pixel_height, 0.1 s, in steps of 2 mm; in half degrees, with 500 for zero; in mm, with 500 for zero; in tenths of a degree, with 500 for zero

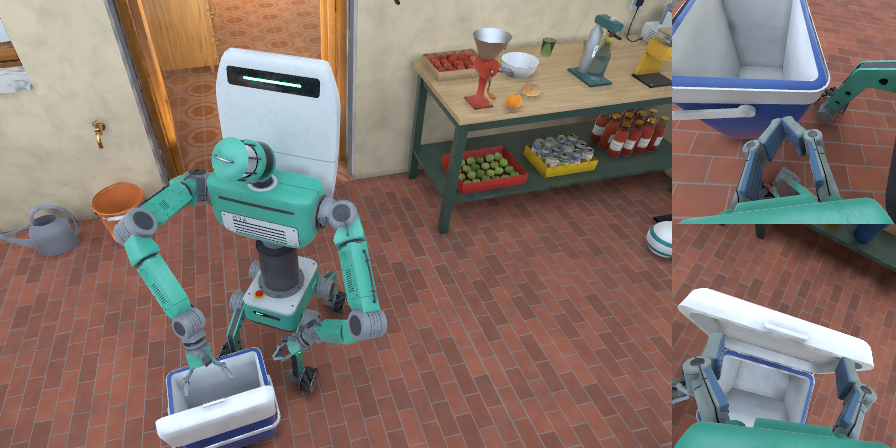R -409 1377 754, 22 85 -48, -91 -1 -42, 116. L -256 1683 1044, -77 62 -15, -39 -28 88, 0. Base. Camera 1969, -1 68 73, 100 1 0

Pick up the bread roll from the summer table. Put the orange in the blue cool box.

R206377309492492494500 L278351166517507504540 B500500500
